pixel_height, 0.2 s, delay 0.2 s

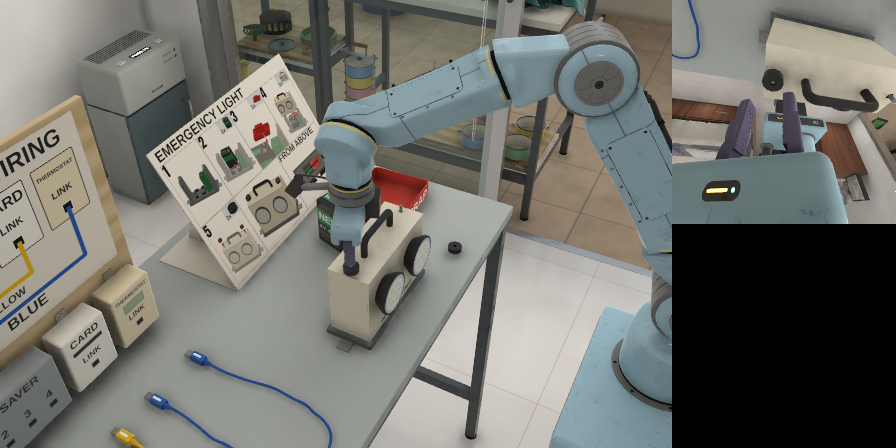R -6 724 831, 0 100 -1, 14 1 99, 34. Camera 928, -3 64 77, 100 4 0

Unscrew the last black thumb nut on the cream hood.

R352243195500500500500
